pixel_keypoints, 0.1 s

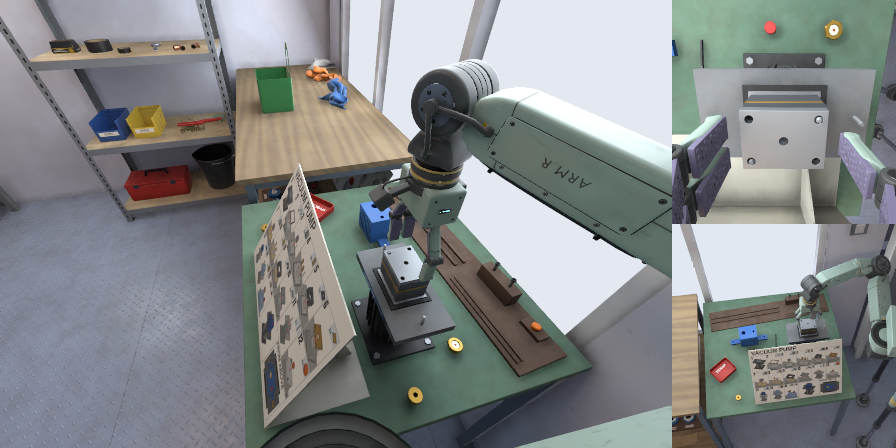R 129 46 466, 0 74 67, 25 65 -72, 84. Base. Head 0 42. Camera 586, 0 -74 -67

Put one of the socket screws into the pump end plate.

R617444501587514473607554533 B500500500
